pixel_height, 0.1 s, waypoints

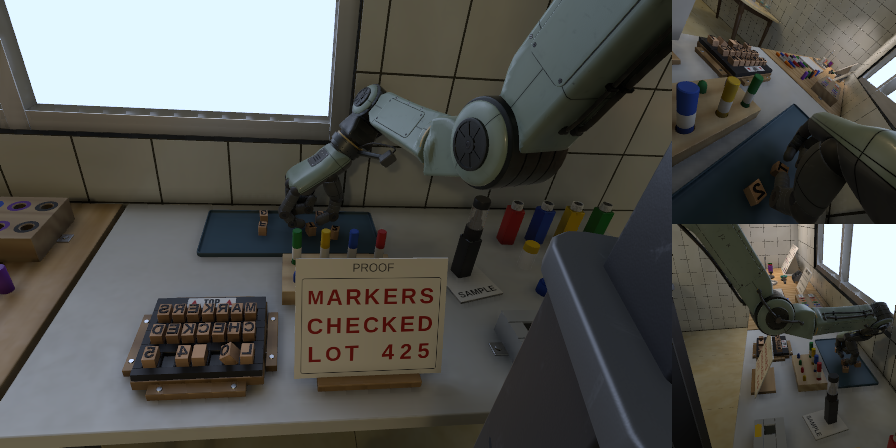R -18 449 693, 0 100 0, -95 0 -32, 10, tips 22 36 129, 23 77 131, 8 53 87, -13 50 77. Base. Camera 470, 4 54 84, 100 -8 0

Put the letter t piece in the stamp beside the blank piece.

R310220032501514501499t500500500i500500500m500500503r500498503 B500500500
